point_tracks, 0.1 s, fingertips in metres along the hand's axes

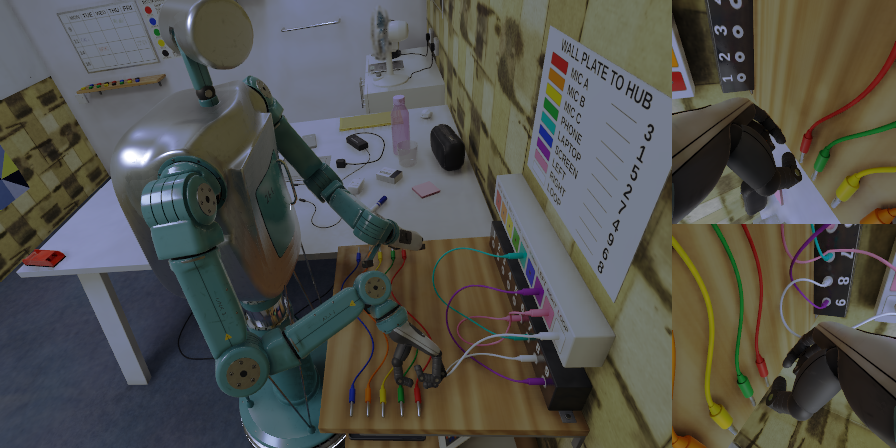R 162 328 765, -7 100 -6, 100 7 -4, 8, tips 18 31 106, 18 64 108, 6 43 74. L 194 62 1104, 4 16 99, -100 -7 5, 7, tips 18 -31 107, 18 -63 108, 7 -43 74. Base. Camera 778, -15 -78 -60
0: (420.3, 327.5, 0.773)
1: (409.9, 388.4, 0.766)
2: (424.1, 389.6, 0.765)
3 thumb: (0.018, 0.031, 0.106)
4 index: (0.018, 0.064, 0.108)
5 middle: (0.006, 0.043, 0.074)
10: (409.1, 239.7, 0.986)
11: (398.0, 244.4, 1.104)
12: (407.6, 245.1, 1.103)
13 thumb: (0.018, -0.031, 0.107)
14 index: (0.018, -0.063, 0.108)
15 middle: (0.007, -0.043, 0.074)
base: (0.000, 0.000, 0.000)

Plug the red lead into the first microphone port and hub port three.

0: (420.3, 327.9, 0.773)
1: (409.9, 388.6, 0.767)
2: (424.3, 389.8, 0.765)
3 thumb: (0.017, 0.030, 0.107)
4 index: (0.017, 0.064, 0.108)
5 middle: (0.006, 0.044, 0.075)
10: (409.0, 240.0, 0.986)
11: (398.1, 244.8, 1.105)
12: (407.7, 245.5, 1.104)
13 thumb: (0.018, -0.030, 0.107)
15 middle: (0.007, -0.044, 0.074)
